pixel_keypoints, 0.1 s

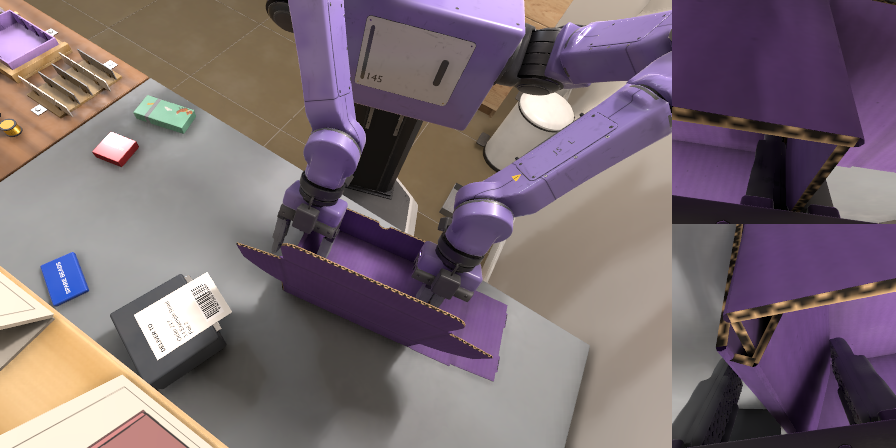R -66 52 627, -31 79 53, 90 42 -9, 70. L 147 151 616, -30 80 53, 91 40 -9, 6. Base. Camera 618, 12 -46 -88

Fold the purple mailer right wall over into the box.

R481459499444531489468551498 L614554509587633510576626508 B500500500
